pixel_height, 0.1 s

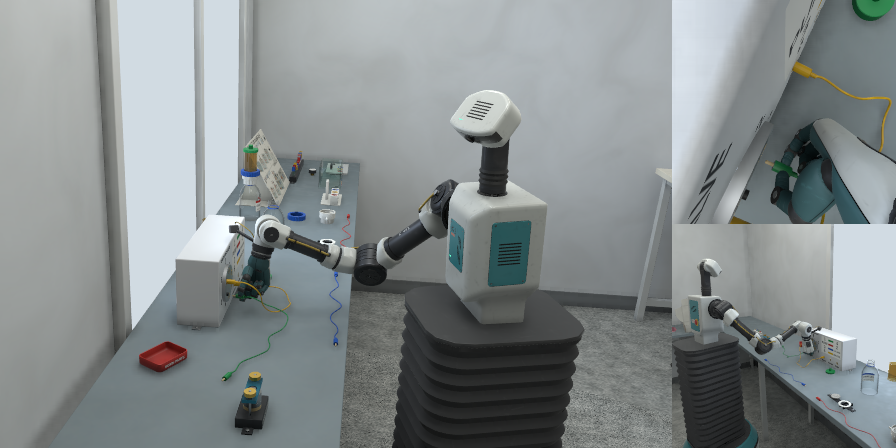R -230 843 1786, -31 63 -71, 6 76 64, 0, tips 18 35 106, 19 55 108, 7 45 62, -10 43 56, -22 42 50. Base. Camera 896, 2 32 95, 100 -5 0

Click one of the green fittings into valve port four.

R239299053500500500499t502515492i503485491m500500500r500500500l500500500 B500500500
